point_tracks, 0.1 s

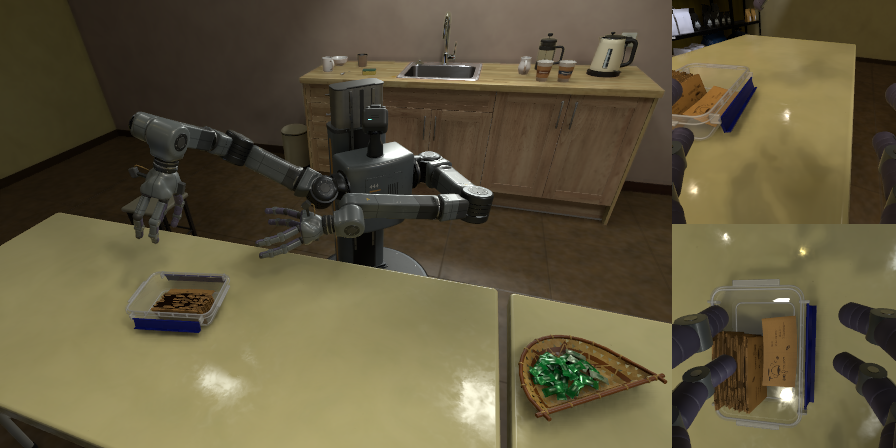R -499 9 1066, -30 86 41, 9 -41 91, 84, tips 22 -52 176, 22 52 176, -22 51 176, -22 -51 176. L -215 24 1189, -99 12 8, 0 -56 83, 151, tips 23 88 176, 22 -88 176, -22 -88 176, -22 88 176. Camera 799, -5 -83 -55
0: (161.7, 187.8, 1.017)
1: (146.7, 234.3, 1.019)
2: (166.0, 218.8, 1.114)
3: (0.022, -0.052, 0.176)
4: (0.022, 0.052, 0.176)
5: (-0.022, 0.051, 0.176)
6: (-0.022, -0.051, 0.176)
10: (304.0, 226.4, 1.180)
11: (270.0, 216.0, 1.260)
12: (261.8, 247.6, 1.118)
13: (0.023, 0.088, 0.176)
14: (0.022, -0.088, 0.176)
15: (-0.022, -0.088, 0.176)
16: (-0.022, 0.088, 0.176)

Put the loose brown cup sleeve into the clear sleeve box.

done
